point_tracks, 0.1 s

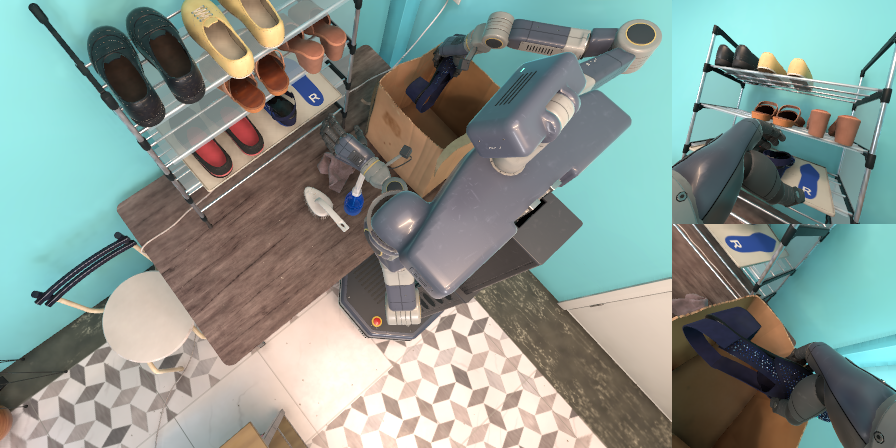R 343 -468 1282, 17 32 93, -77 -55 33, 39, tips 15 24 124, 21 79 125, 3 78 126, -13 75 121, -28 74 109. L 23 -275 1162, -22 -77 60, 82 19 55, 77, tips 15 -2 125, 21 -94 126, 4 -95 125, -12 -96 122, -28 -96 107. Base. Camera 1467, 5 -30 -95
0: (451.4, 40.6, 1.170)
1: (456.3, 73.3, 1.272)
2: (439.5, 65.0, 1.292)
3: (0.015, 0.024, 0.124)
4: (0.021, 0.079, 0.125)
5: (0.003, 0.078, 0.126)
6: (-0.013, 0.075, 0.121)
7: (-0.028, 0.074, 0.109)
10: (354.2, 152.4, 1.090)
11: (357.1, 128.8, 1.188)
12: (328.7, 117.5, 1.135)
13: (0.015, -0.002, 0.125)
14: (0.021, -0.094, 0.126)
15: (0.004, -0.095, 0.125)
16: (-0.012, -0.096, 0.122)
17: (-0.028, -0.096, 0.107)
base: (0.000, 0.000, 0.000)

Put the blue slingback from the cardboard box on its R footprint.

0: (449.7, 28.7, 1.142)
1: (454.2, 63.0, 1.244)
2: (440.9, 57.6, 1.260)
3: (0.015, 0.065, 0.106)
4: (0.020, 0.054, 0.119)
5: (0.004, 0.061, 0.121)
6: (-0.012, 0.068, 0.120)
10: (367.7, 142.7, 1.090)
11: (371.8, 121.4, 1.190)
12: (347.7, 104.1, 1.132)
13: (0.015, -0.004, 0.125)
14: (0.021, -0.093, 0.126)
15: (0.004, -0.094, 0.125)
16: (-0.012, -0.095, 0.122)
